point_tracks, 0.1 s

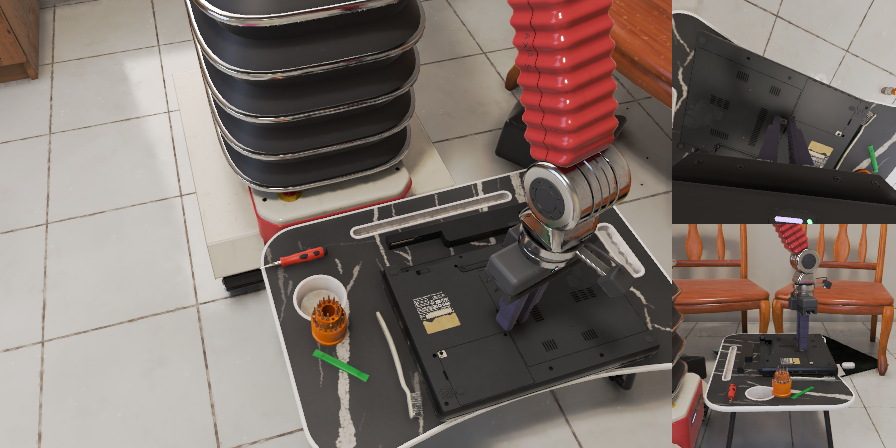R 244 126 796, 1 61 79, -86 41 -30, 14. Camera 1023, -1 -61 -79
0: (534.4, 266.9, 0.701)
1: (521.3, 309.0, 0.801)
2: (502.1, 320.2, 0.791)

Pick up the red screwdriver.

0: (516.6, 253.2, 0.696)
1: (510.7, 297.2, 0.797)
2: (480.8, 308.5, 0.787)
